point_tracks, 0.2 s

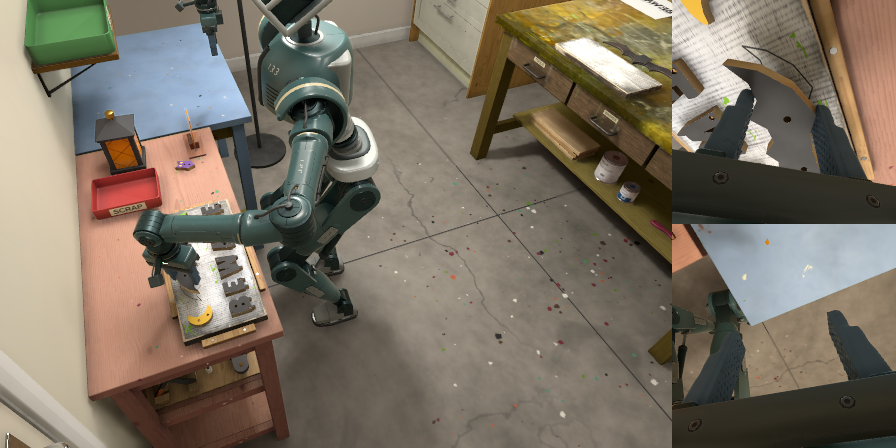R -411 -600 1605, -1 67 74, -19 -73 65, 70. L -369 130 1166, 8 58 81, -96 -16 21, 49. Base. Camera 1027, 1 -67 -74
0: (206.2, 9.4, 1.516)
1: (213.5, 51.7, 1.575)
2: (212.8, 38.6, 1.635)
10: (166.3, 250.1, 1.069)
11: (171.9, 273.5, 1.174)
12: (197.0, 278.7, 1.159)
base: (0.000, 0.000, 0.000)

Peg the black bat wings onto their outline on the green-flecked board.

0: (206.2, 9.4, 1.516)
1: (213.5, 51.7, 1.576)
2: (212.8, 38.7, 1.635)
10: (168.8, 249.2, 1.076)
11: (174.5, 275.2, 1.176)
12: (196.2, 279.6, 1.164)
